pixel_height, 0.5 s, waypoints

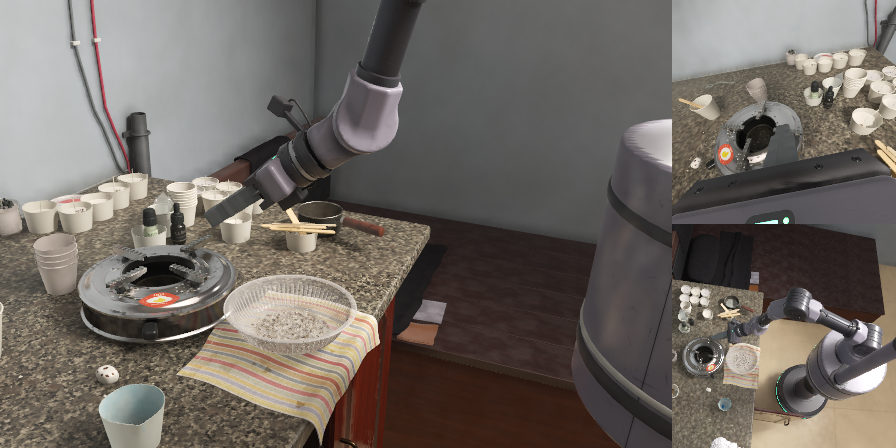R -161 350 848, -78 60 18, 23 0 97, 0. Camera 470, 1 39 92, 100 -4 0

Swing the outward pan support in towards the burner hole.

R215223105500501500501
